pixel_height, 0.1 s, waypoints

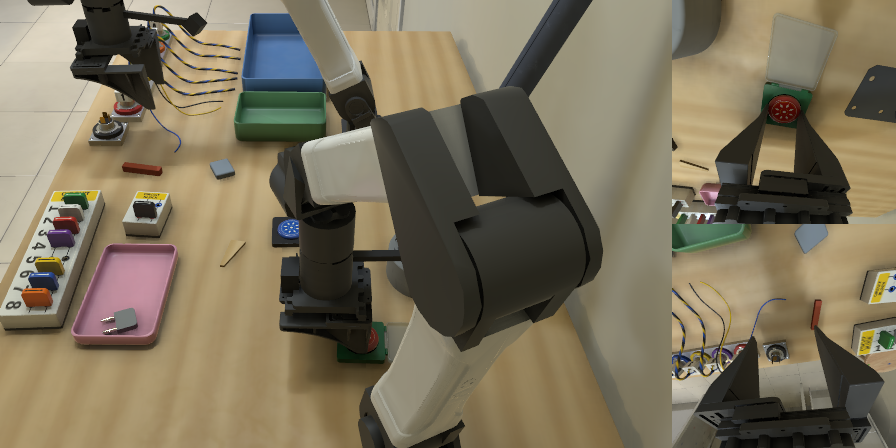R -278 482 846, 3 100 1, 4 1 -100, 75. L 43 578 446, 0 100 0, 0 0 -100, 39. Camera 600, 1 67 74, 100 -2 0

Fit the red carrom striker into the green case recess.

R154089118 L361332021500499500498
